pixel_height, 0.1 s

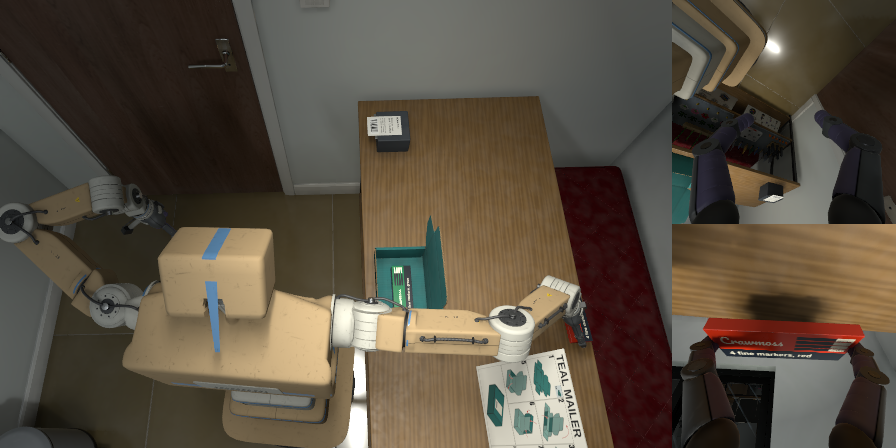R 636 1403 313, 49 87 3, -8 0 100, 126, tips 0 -81 142, 0 80 142. L -505 1305 562, 16 98 13, -64 0 77, 72, tips 0 45 146, 0 -44 147. Base. Camera 1501, -2 92 39, 100 3 0

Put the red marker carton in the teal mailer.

R578310148500500501500t500514506i500478507 L171223196500500500501t500500500i500500500 B500500500
